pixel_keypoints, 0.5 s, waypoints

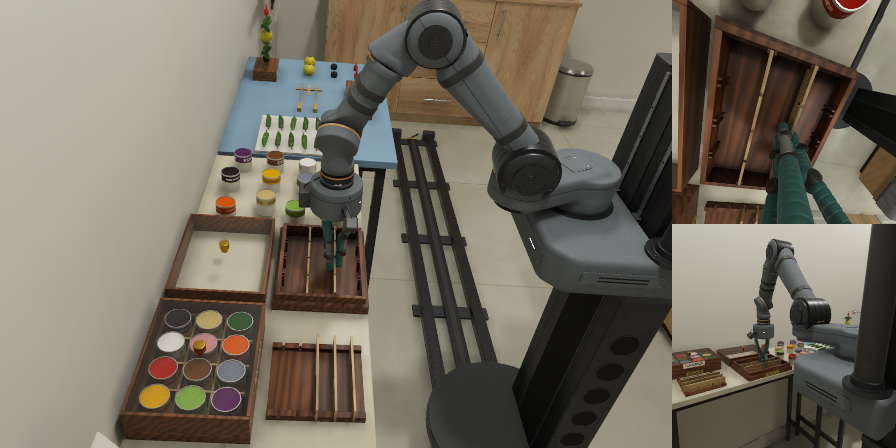R -7 77 1188, -4 80 60, 50 -51 71, 8. Base. Camera 802, 7 -80 -60

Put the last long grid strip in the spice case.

R497488502492560505497552500 B500500500
